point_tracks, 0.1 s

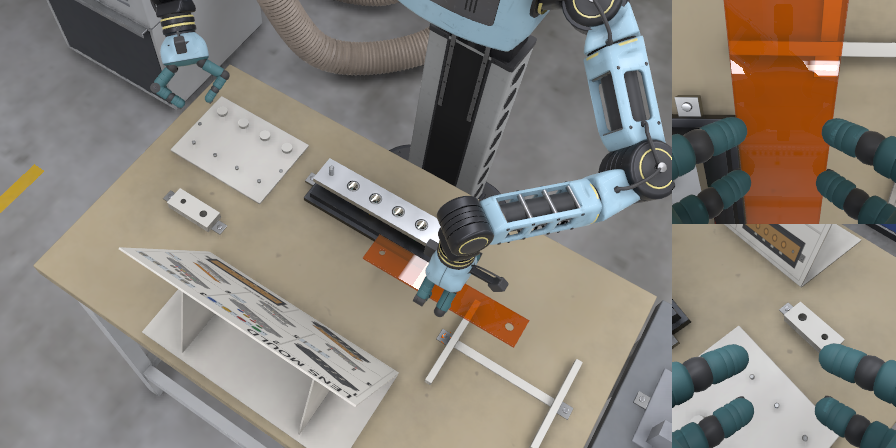R -255 -211 1291, 17 96 23, -97 20 -12, 37, tips 19 -26 111, 19 26 111, -19 26 111, -19 -26 111. L 186 112 1214, 0 49 87, -55 72 -41, 40, tips 19 28 113, 19 -28 114, -19 -28 114, -19 28 114. Base. Camera 1201, 1 -49 -87
0: (181.2, 40.9, 1.263)
1: (211.0, 104.9, 1.295)
2: (180.1, 110.5, 1.288)
3: (0.019, -0.026, 0.111)
4: (0.019, 0.026, 0.111)
5: (-0.019, 0.026, 0.111)
6: (-0.019, -0.026, 0.111)
10: (453.6, 256.5, 1.109)
11: (434.5, 301.7, 1.201)
12: (451.7, 275.0, 1.226)
13: (0.019, 0.028, 0.113)
14: (0.019, -0.028, 0.114)
15: (-0.019, -0.028, 0.114)
16: (-0.019, 0.028, 0.114)
base: (0.000, 0.000, 0.000)

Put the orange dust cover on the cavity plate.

0: (181.2, 40.8, 1.263)
1: (211.0, 104.9, 1.295)
2: (180.1, 110.5, 1.288)
3: (0.019, -0.027, 0.111)
4: (0.019, 0.026, 0.110)
5: (-0.019, 0.027, 0.111)
6: (-0.019, -0.026, 0.110)
10: (432.2, 221.7, 1.128)
11: (417.0, 264.8, 1.223)
12: (430.2, 245.4, 1.242)
13: (0.019, 0.012, 0.105)
14: (0.019, -0.005, 0.101)
15: (-0.019, -0.004, 0.100)
16: (-0.019, 0.006, 0.103)
